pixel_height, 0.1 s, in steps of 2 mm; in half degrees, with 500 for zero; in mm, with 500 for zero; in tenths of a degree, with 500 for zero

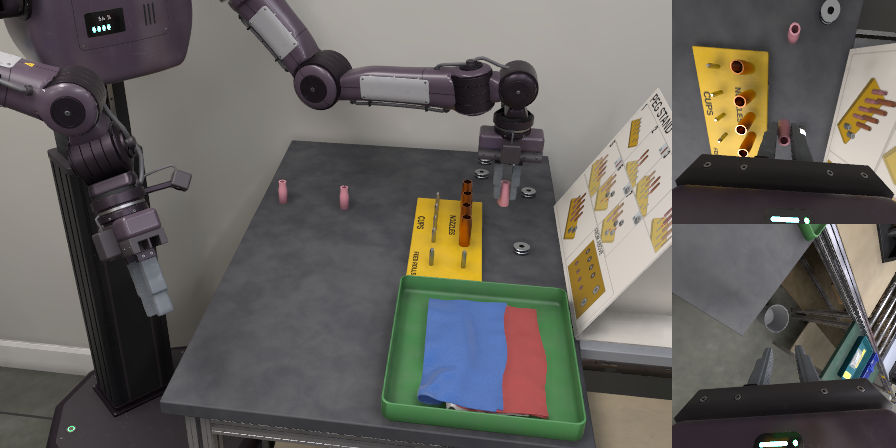R -235 601 812, 33 85 -42, 52 -53 -67, 31. L 307 679 1261, 0 100 0, 98 0 -18, 18. Base. Camera 1604, 0 51 86, 100 1 0

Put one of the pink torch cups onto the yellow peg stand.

R157304502500500500500 L500186466500500500496
